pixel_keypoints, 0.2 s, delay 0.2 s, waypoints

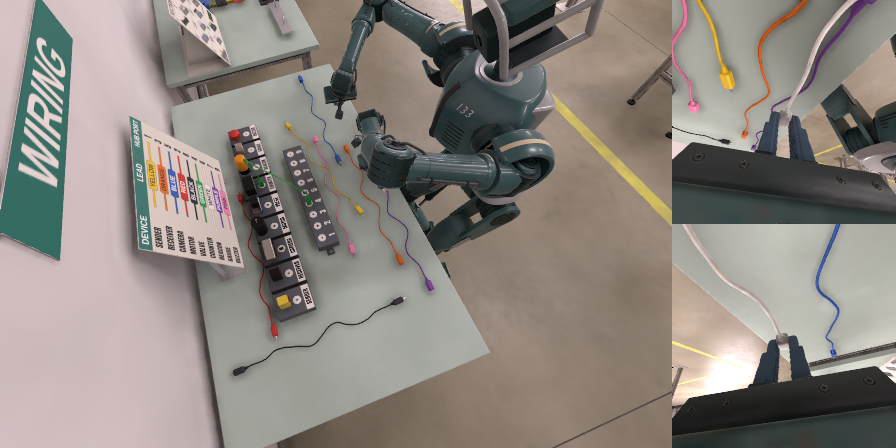R 10 -465 1227, -5 -8 100, -99 17 -3, 15. L 153 -131 1044, 28 78 56, 86 -46 21, 15. Base. Camera 1740, -5 -47 -88

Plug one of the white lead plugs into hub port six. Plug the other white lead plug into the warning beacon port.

R488295456493321459488321461 L524385453533427476528434477 B500500500
